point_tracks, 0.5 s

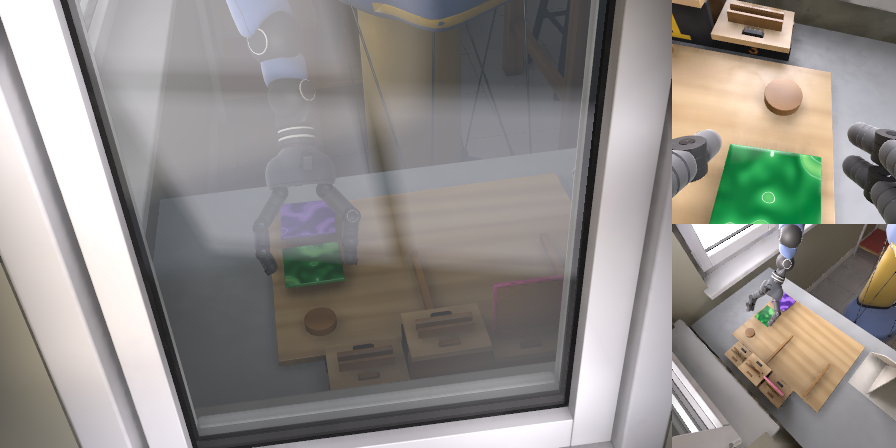R -42 52 1382, 11 99 -9, -98 10 -14, 105, tips 0 -65 177, 15 63 178, -15 63 178. Base. Camera 957, -9 -79 -61
0: (300.4, 181.6, 1.393)
1: (347.3, 251.8, 1.391)
2: (269.5, 260.0, 1.373)
3: (0.000, -0.065, 0.177)
4: (0.015, 0.063, 0.178)
5: (-0.015, 0.063, 0.178)
base: (0.000, 0.000, 0.000)

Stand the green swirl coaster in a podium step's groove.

0: (304.2, 192.3, 1.405)
1: (350.9, 261.9, 1.404)
2: (273.7, 270.2, 1.384)
4: (0.015, 0.064, 0.178)
base: (0.000, 0.000, 0.001)
